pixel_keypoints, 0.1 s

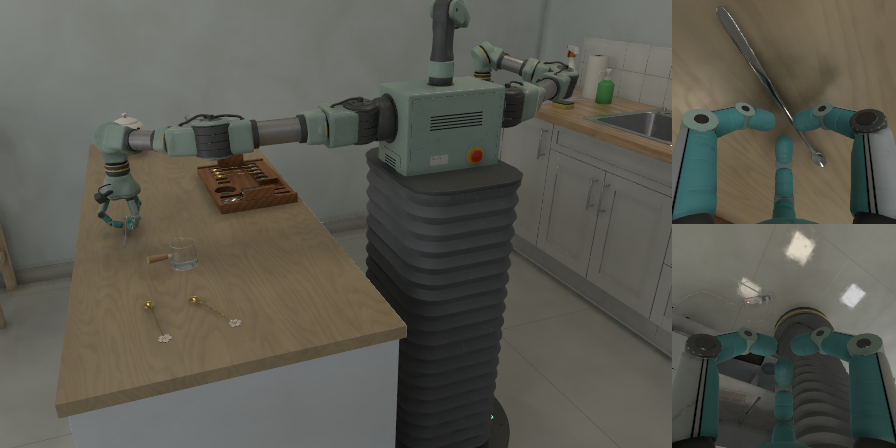R 512 -362 2043, 2 91 40, 34 37 -86, 17, tips 0 -16 133, 14 8 133, -15 8 132. L -553 7 1509, 1 91 41, -96 13 -26, 21, tips 0 18 132, 16 -9 133, -16 -9 133. Base. Camera 1598, -1 -91 -41

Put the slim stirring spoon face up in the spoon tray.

R643299500637347502644352498t500500500i500500500m501500500 L284443503282508502301504503t500500500i500500500m500500500 B500500500
